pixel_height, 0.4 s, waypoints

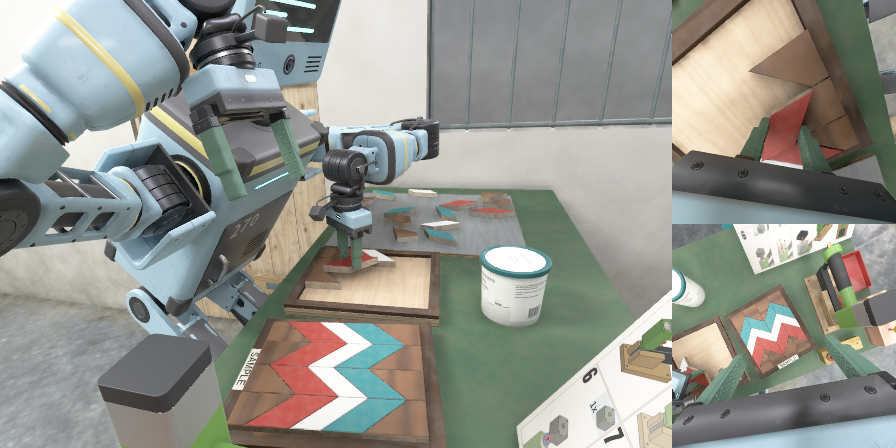R -87 113 453, 26 94 -21, -43 -8 -90, 110. L 4 395 798, -1 100 0, -52 0 86, 40. Base. Camera 444, -3 36 93, 100 7 0

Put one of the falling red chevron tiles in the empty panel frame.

R267176331 L349259046500500500497 B500500500
